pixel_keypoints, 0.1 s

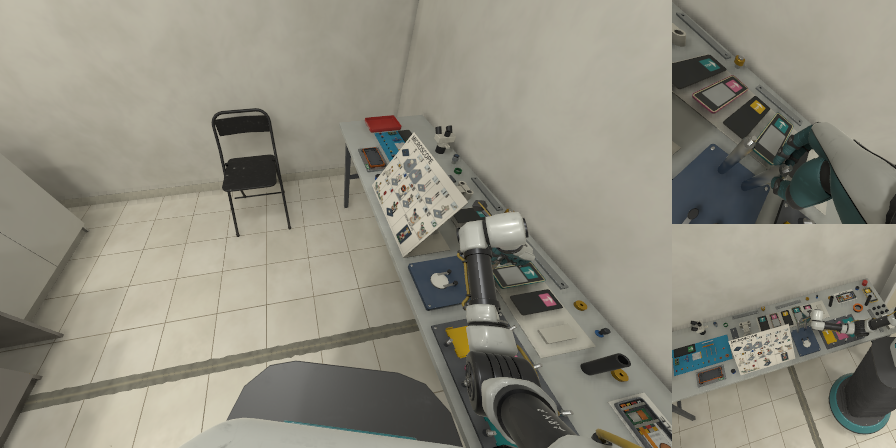R 476 107 722, 0 65 76, 96 -20 18, 12, tips 15 34 124, 24 61 125, 6 61 125, -10 43 56, -22 41 51. Base. Camera 783, 0 -65 -76

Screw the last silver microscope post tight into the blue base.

R681514502655551507662552495t502513496i498492497m500492496r500500500l500500500 B500500500
